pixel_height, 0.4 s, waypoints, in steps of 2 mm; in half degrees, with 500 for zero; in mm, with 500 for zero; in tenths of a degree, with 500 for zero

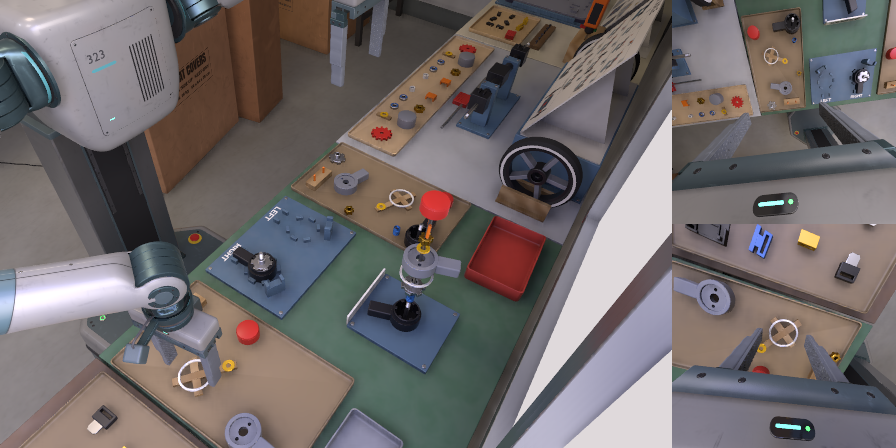R -212 797 391, 0 100 0, -91 0 41, 79. L 62 508 889, 0 100 0, -55 0 -83, 128. Base. Camera 1642, 3 74 67, 100 -4 0

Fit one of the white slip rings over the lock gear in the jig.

R193369416500500500492 L356062567500500500500 B499500500
